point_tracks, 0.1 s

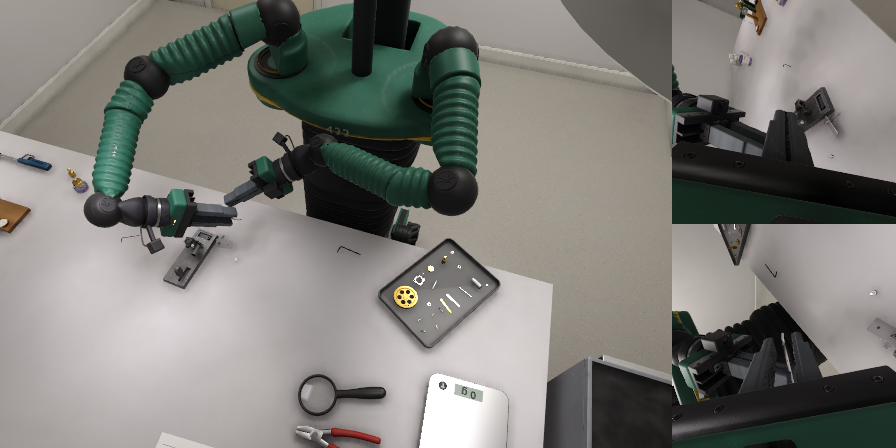R -251 -17 1016, 79 5 61, -50 63 60, 22. L -252 -58 1041, -86 41 30, 45 34 82, 2. Base. Camera 985, 0 -56 -83
0: (176.0, 212.6, 0.943)
1: (231.1, 209.8, 1.004)
2: (224.8, 221.4, 1.029)
10: (270.8, 176.9, 1.005)
11: (232.9, 200.5, 1.050)
12: (227.0, 197.0, 1.032)
base: (0.000, 0.000, 0.000)

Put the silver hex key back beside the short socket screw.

0: (172.5, 212.2, 0.939)
1: (228.0, 209.5, 1.000)
2: (221.8, 221.1, 1.025)
10: (270.8, 177.0, 1.005)
11: (232.6, 200.5, 1.050)
12: (227.2, 197.2, 1.033)
